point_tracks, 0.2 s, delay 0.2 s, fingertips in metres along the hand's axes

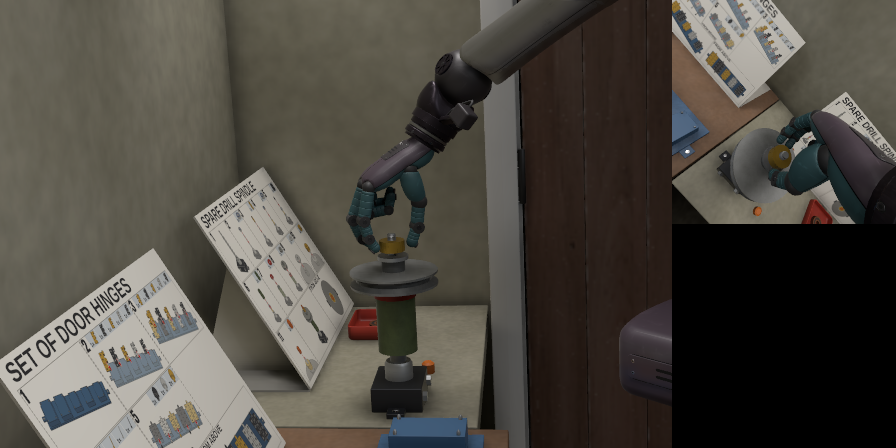R 76 21 1420, 8 97 22, -99 11 -12, 38, tips 15 20 125, 24 73 126, 6 74 125, -10 40 66, -21 39 59. Base. Camera 559, -7 -98 -21
0: (385.3, 150.9, 1.393)
1: (412.3, 236.3, 1.423)
2: (370.2, 240.9, 1.416)
3 thumb: (0.015, 0.020, 0.125)
4 index: (0.024, 0.073, 0.126)
5 middle: (0.006, 0.074, 0.125)
6 ring: (-0.010, 0.040, 0.066)
7 little: (-0.021, 0.039, 0.059)
base: (0.000, 0.000, 0.000)

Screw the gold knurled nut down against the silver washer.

0: (385.6, 150.2, 1.394)
1: (398.2, 233.2, 1.445)
2: (383.0, 243.2, 1.394)
3 thumb: (0.014, 0.020, 0.125)
6 ring: (-0.010, 0.040, 0.065)
7 little: (-0.022, 0.039, 0.059)
